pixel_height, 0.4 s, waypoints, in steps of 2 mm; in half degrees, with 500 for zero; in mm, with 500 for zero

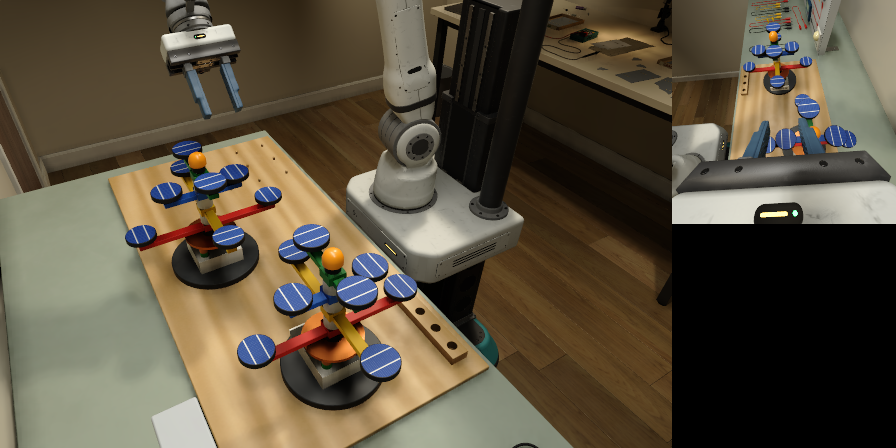R -179 357 739, 35 71 -61, -86 0 -50, 40. Camera 1508, 0 63 78, 100 0 0

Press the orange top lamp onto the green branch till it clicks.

R239092582500500500500
